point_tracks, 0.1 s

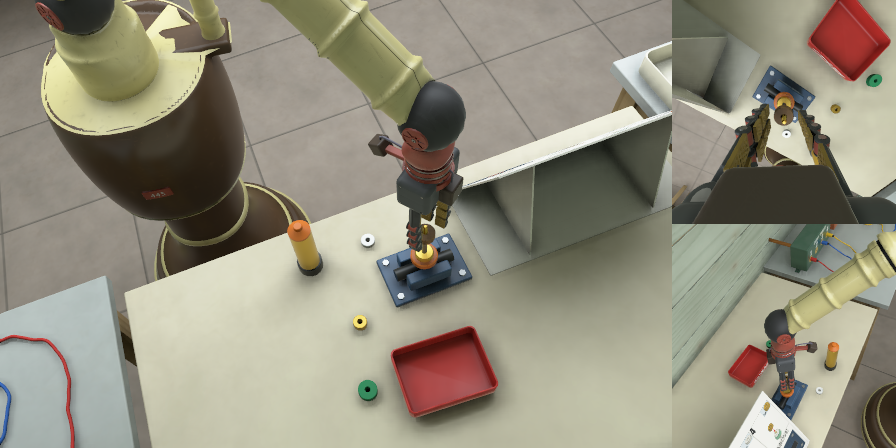R 144 7 938, 11 49 87, -56 75 -35, 46. Camera 995, -11 -49 -87
0: (426.3, 186.7, 0.835)
1: (434.7, 211.8, 0.950)
2: (413.8, 242.7, 0.927)

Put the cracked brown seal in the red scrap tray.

0: (426.1, 188.2, 0.838)
1: (431.8, 217.2, 0.950)
2: (416.6, 239.6, 0.933)
